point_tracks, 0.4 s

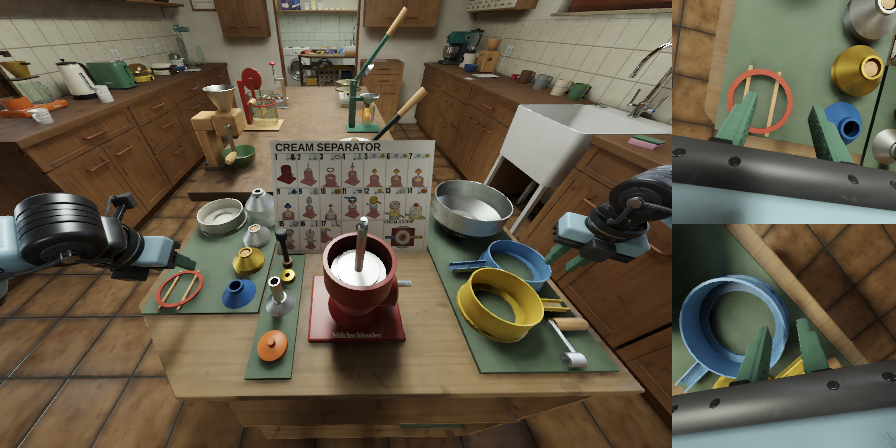R 502 85 500, 10 63 77, 86 33 -38, 28. L -342 87 473, 0 38 92, 100 -1 1, 56. Base. Head 0 42. Camera 1288, 0 -74 -67
0: (605.1, 228.1, 0.407)
1: (547.0, 256.8, 0.509)
2: (573.9, 265.4, 0.490)
10: (124.1, 248.5, 0.362)
11: (191.3, 264.0, 0.474)
12: (155.3, 264.3, 0.473)
base: (0.000, 0.000, 0.000)
head: (-0.001, 0.732)

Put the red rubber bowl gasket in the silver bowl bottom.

0: (604.9, 228.1, 0.407)
1: (546.9, 256.9, 0.509)
2: (573.8, 265.4, 0.491)
10: (124.2, 266.1, 0.392)
11: (187.7, 275.3, 0.504)
12: (153.7, 275.9, 0.503)
